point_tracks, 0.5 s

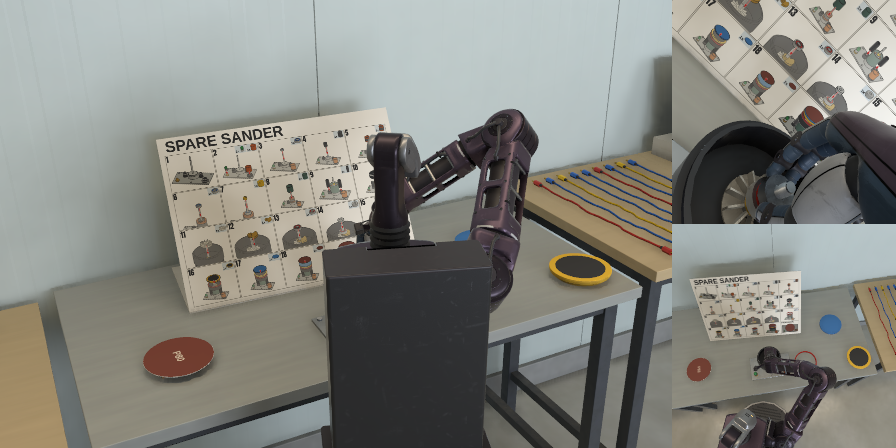R 74 82 1736, 4 91 41, -40 -37 84, 18, tips 14 24 104, 21 54 105, 5 56 105, -9 35 48, -18 35 43. Base. Camera 952, -4 -91 -42
0: (367.1, 210.4, 1.686)
1: (372.0, 263.6, 1.720)
2: (364.5, 256.5, 1.752)
3: (0.014, 0.024, 0.104)
4: (0.021, 0.054, 0.105)
5: (0.005, 0.056, 0.105)
6: (-0.009, 0.035, 0.048)
7: (-0.018, 0.035, 0.043)
base: (0.000, 0.000, 0.000)

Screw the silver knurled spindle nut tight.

0: (367.0, 209.8, 1.686)
1: (367.3, 261.8, 1.726)
2: (368.7, 256.9, 1.747)
3: (0.012, 0.034, 0.101)
4: (0.020, 0.049, 0.104)
5: (0.005, 0.049, 0.102)
6: (-0.009, 0.036, 0.047)
7: (-0.018, 0.034, 0.043)
base: (0.000, 0.000, -0.001)
